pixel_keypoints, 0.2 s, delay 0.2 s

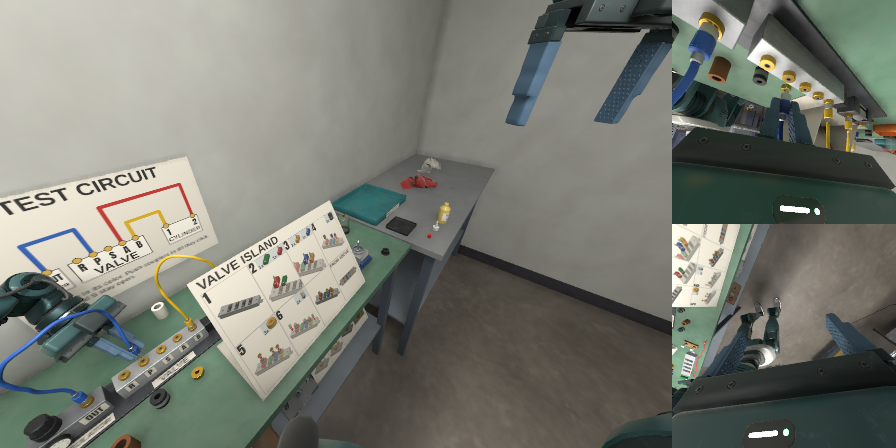R 265 -128 257, 0 83 55, 99 -7 11, 110. L -433 269 478, 65 68 34, 15 -55 82, 14. Base. Camera 1436, 0 -83 -55

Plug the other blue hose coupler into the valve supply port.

R807119502 L243648515304685502296700526 B500500500
